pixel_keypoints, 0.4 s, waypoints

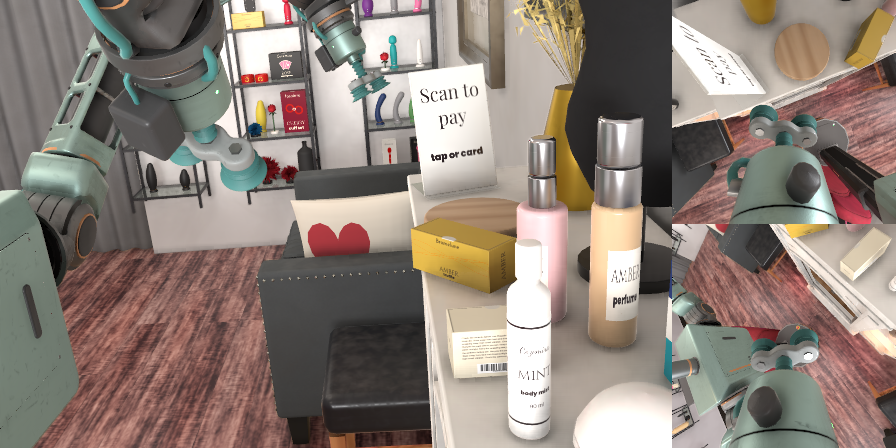R -85 -46 500, 10 52 85, 85 39 -34, 40. L 53 -193 1037, 50 87 6, -60 39 -70, 40. Camera 347, -10 -94 -34

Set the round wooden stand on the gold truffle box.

R328212500 L517230452548355488576319468
